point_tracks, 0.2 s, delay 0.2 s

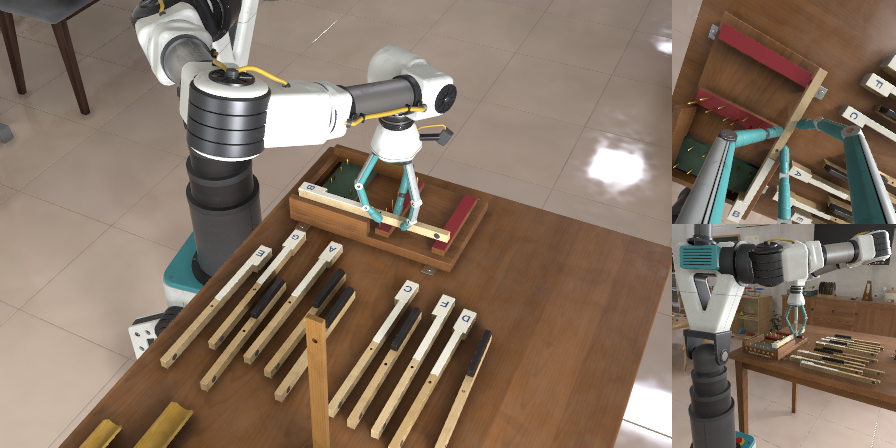R 105 -14 1468, 3 76 65, -49 58 -65, 28, tips 0 -8 199, 24 12 199, -23 14 199. Base. Camera 1764, -2 -75 -66
0: (394.8, 161.1, 1.390)
1: (399.5, 207.3, 1.484)
2: (387.5, 222.7, 1.453)
3: (0.000, -0.008, 0.199)
4: (0.024, 0.012, 0.199)
5: (-0.023, 0.014, 0.199)
base: (0.000, 0.000, 0.000)

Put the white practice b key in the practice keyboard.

0: (395.4, 167.7, 1.398)
1: (397.6, 215.4, 1.488)
2: (389.3, 226.1, 1.466)
3: (0.000, 0.001, 0.196)
4: (0.023, 0.006, 0.199)
5: (-0.023, 0.008, 0.199)
